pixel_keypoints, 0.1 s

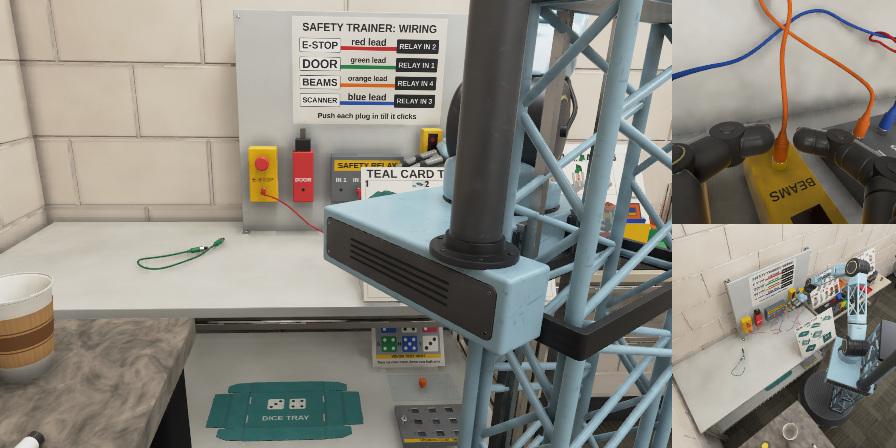R 278 -90 1391, -47 81 35, -88 -40 -24, 15, tips 0 -20 158, 30 120 161, 0 18 160, -30 119 162. Camera 474, 1 -95 -30

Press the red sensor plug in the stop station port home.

R618398500601456501589447499t500498500i500504497m500502500r500505495
